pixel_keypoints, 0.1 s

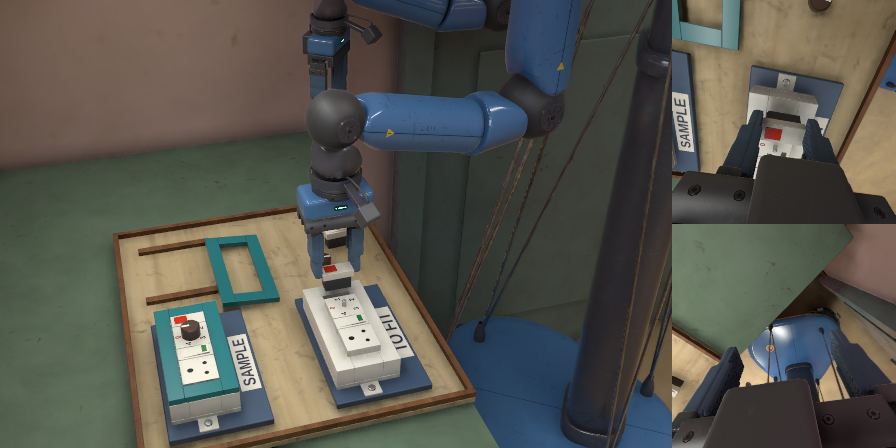R -12 -242 1517, 0 84 55, 34 -52 79, 94. L -1 55 1141, 0 83 55, 96 -16 24, 44. Base. Camera 775, 0 -84 -55

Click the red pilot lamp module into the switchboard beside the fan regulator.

R492213500 L499460497518564496481574498 B500500500
